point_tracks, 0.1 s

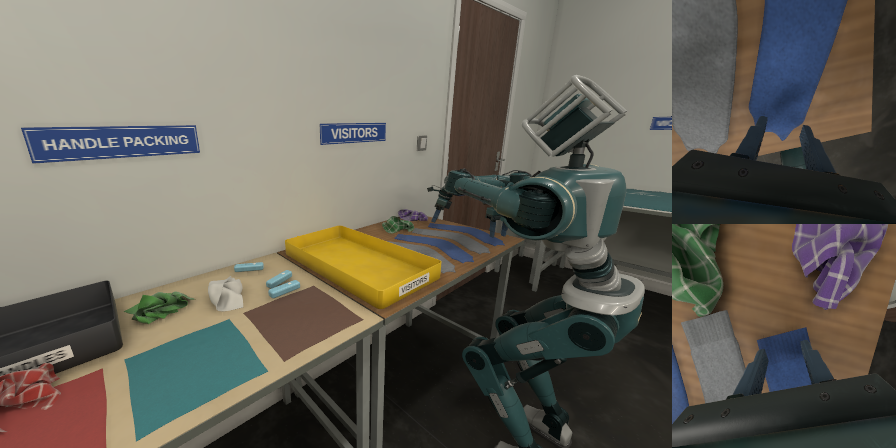R 521 -28 1593, -25 87 42, 45 -27 85, 47. L 722 44 1348, 3 96 29, 98 -8 16, 46. Base. Camera 1287, -2 -95 -30
0: (443.1, 196.9, 1.544)
1: (432.8, 219.3, 1.565)
2: (435.0, 216.0, 1.622)
10: (500.4, 206.8, 1.313)
11: (503.5, 232.3, 1.354)
12: (490.2, 233.6, 1.343)
base: (0.000, 0.000, 0.000)

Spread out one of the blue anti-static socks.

0: (443.0, 196.9, 1.544)
1: (432.7, 219.3, 1.565)
2: (434.8, 216.0, 1.622)
10: (500.3, 207.0, 1.314)
11: (503.5, 232.5, 1.355)
12: (490.1, 233.8, 1.344)
